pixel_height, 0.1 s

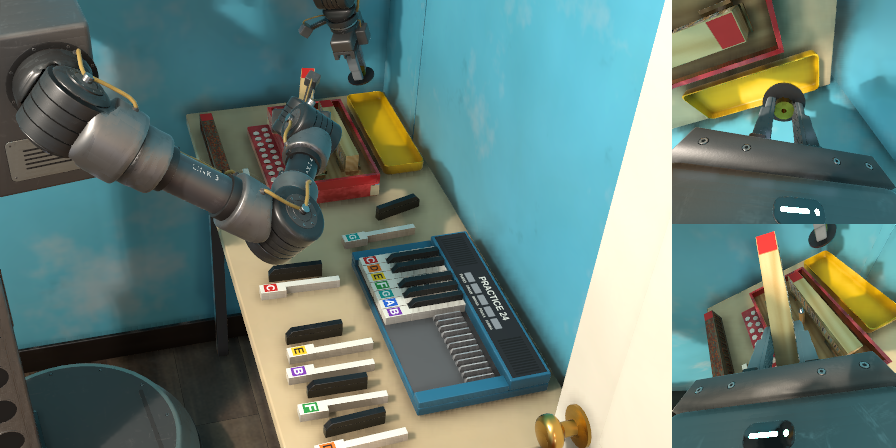R -27 1080 1674, 4 54 84, 100 0 -4, 28. L 89 1085 1903, 30 95 13, 20 -19 96, 25. Base. Camera 1223, 2 62 78, 100 -4 0

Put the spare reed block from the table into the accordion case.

R305120138488485500472 L358068138500500500475 B500500500
